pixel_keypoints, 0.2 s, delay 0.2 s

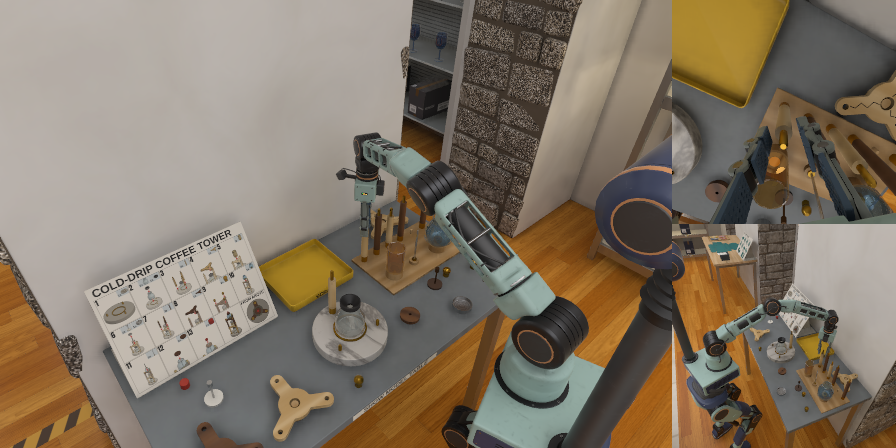R 91 6 1493, 1 79 61, 18 -60 78, 36. Base. Camera 1846, -1 -78 -62

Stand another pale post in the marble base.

R529468514527522514529506513 B500500500
